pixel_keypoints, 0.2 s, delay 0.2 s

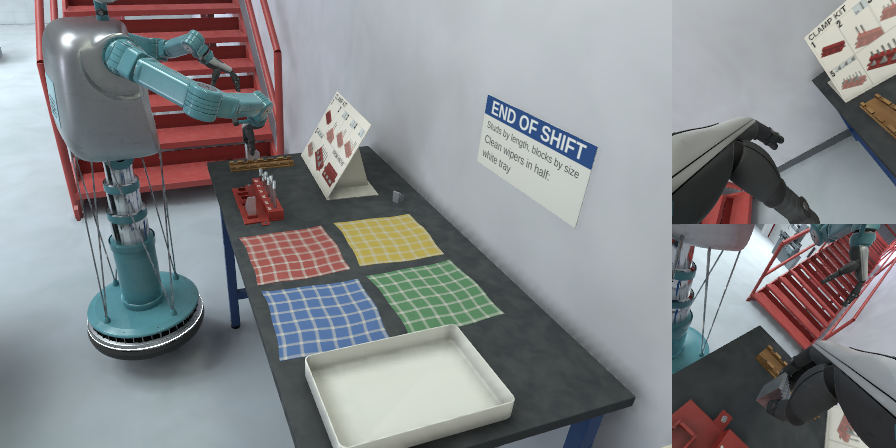R -307 -267 1902, -2 87 49, -38 -46 80, 20, tips 15 29 124, 21 62 125, 4 64 124. L -451 -541 2141, -2 87 49, -84 25 -49, 96, tips 15 12 123, 21 -106 124, 4 -106 125. Base. Camera 834, 2 -87 -49

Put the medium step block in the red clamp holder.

R408343487413393491409390484t503523492i499484494m501494499 L386255500
